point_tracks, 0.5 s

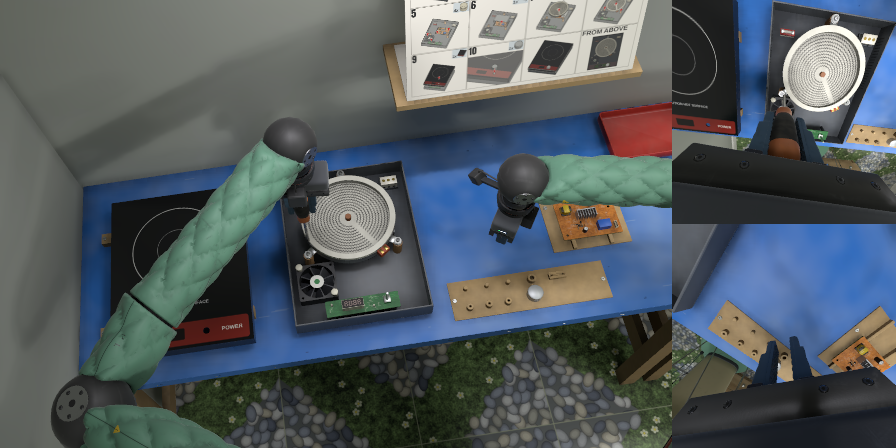R 335 18 1436, 5 46 89, 44 -81 39, 17. L -64 -33 1348, 5 46 89, 100 -6 -2, 29. Base. Camera 1415, -5 -46 -89
0: (513.4, 202.6, 1.330)
1: (499.9, 239.5, 1.429)
2: (506.5, 224.3, 1.444)
10: (294.4, 171.9, 1.242)
11: (313.7, 204.6, 1.348)
12: (287.6, 206.2, 1.349)
base: (0.000, 0.000, 0.000)

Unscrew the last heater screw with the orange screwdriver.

0: (513.2, 202.4, 1.331)
1: (499.8, 239.3, 1.430)
2: (506.4, 224.1, 1.445)
10: (292.7, 181.4, 1.251)
11: (303.8, 216.2, 1.355)
12: (294.9, 211.7, 1.361)
